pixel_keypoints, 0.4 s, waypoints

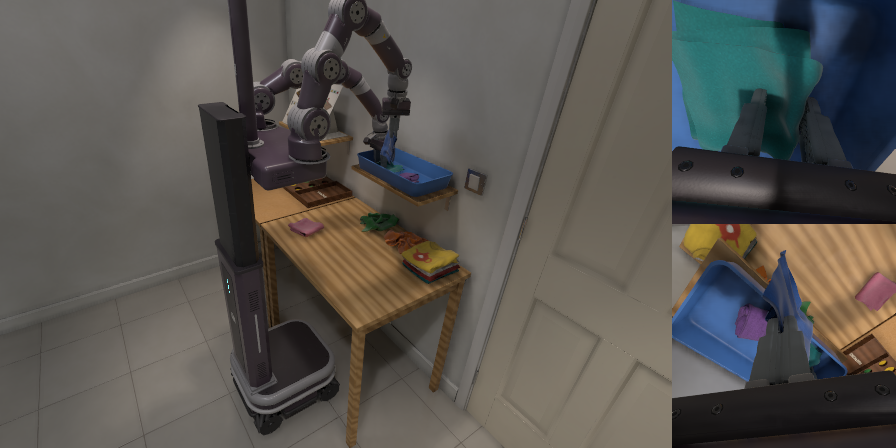R 208 -329 1357, -1 84 54, -100 -3 2, 3. L 204 -274 1700, 7 86 51, -54 -40 74, 34. Base. Camera 951, 2 -86 -50

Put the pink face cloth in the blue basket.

R559314500558364500555364500 L544372499541408496547411502 B500500500
